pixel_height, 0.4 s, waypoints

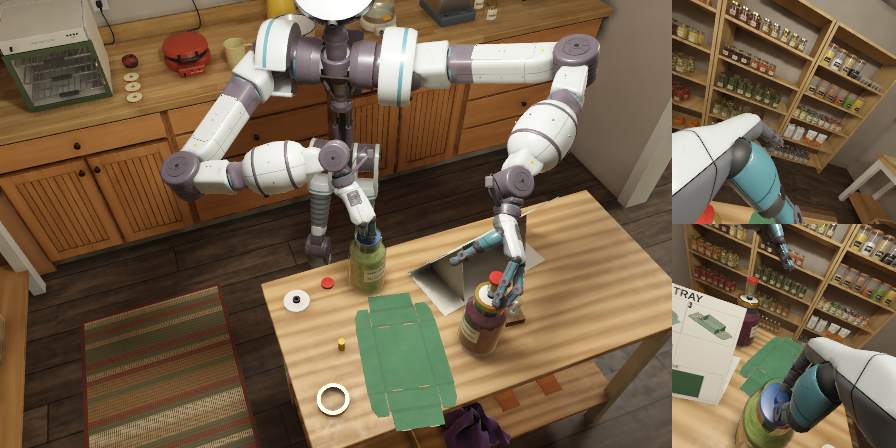R 68 1180 1028, 17 98 5, 30 0 -96, 6, tips 21 39 153, 24 75 155, 9 56 78. L 309 1021 738, -68 58 -45, -55 -1 83, 119, tips 21 14 152, 30 -130 154, 6 -130 154. Base. Camera 1417, -1 74 67, 100 2 0

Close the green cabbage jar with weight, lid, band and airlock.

R366235221500500500494t502512497i502489497m500499501 L476279395t500500500i500500500m500500500 B500500500
